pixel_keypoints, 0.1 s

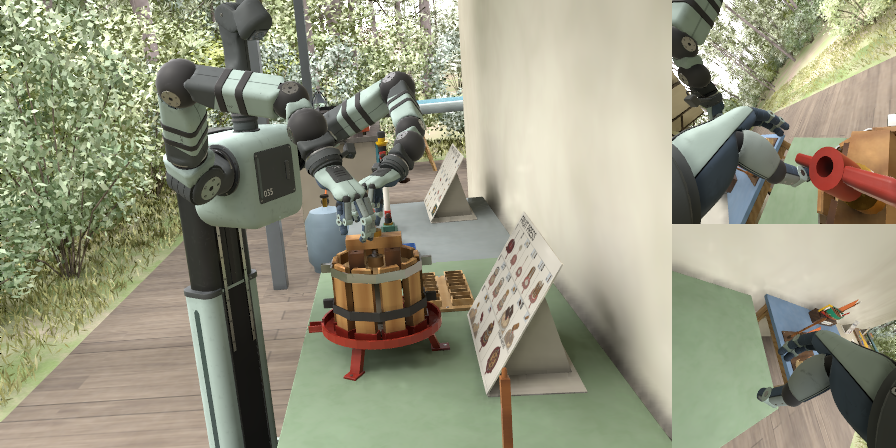R 32 14 1176, 11 96 24, 55 15 -82, 53, tips 13 6 104, 20 72 105, 6 72 105, -8 34 55. L 63 -12 1470, -15 99 -3, 67 12 73, 59, tips 12 -2 104, 20 -74 106, 5 -74 105, -8 -34 55. Base. Camera 686, -10 -97 -24

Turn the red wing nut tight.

R510407500505505501530516498t500499500i500501500m500499500r500500500 L520410507522495505501488509t500497500i500500500m500501500r500500500 B500500500
